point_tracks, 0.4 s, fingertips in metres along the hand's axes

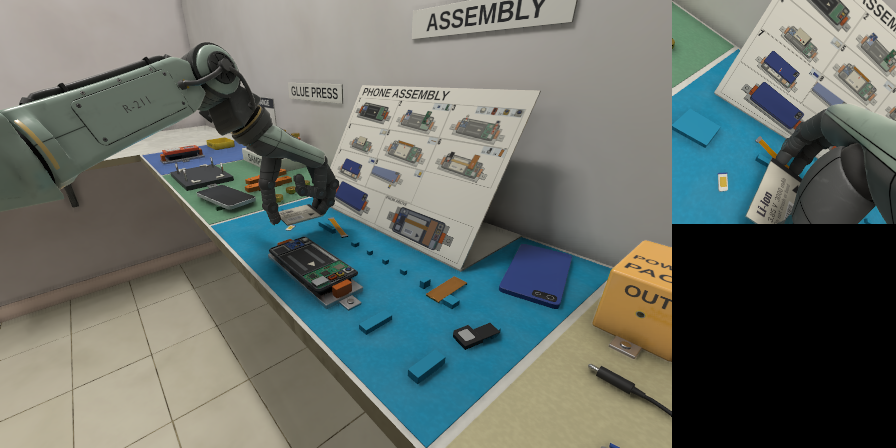R -69 -28 628, 4 90 43, 86 -25 44, 69, tips 19 10 149, 31 98 150, 8 99 150, -13 49 74. Camera 301, -4 -90 -43
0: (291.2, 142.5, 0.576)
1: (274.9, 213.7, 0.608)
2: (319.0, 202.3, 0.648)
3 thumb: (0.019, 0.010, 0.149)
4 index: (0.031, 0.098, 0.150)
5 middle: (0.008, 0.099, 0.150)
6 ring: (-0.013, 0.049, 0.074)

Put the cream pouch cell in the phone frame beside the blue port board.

0: (293.0, 147.9, 0.543)
1: (278.2, 217.7, 0.594)
2: (320.9, 215.1, 0.596)
3 thumb: (0.019, 0.015, 0.149)
4 index: (0.031, 0.096, 0.150)
5 middle: (0.008, 0.097, 0.150)
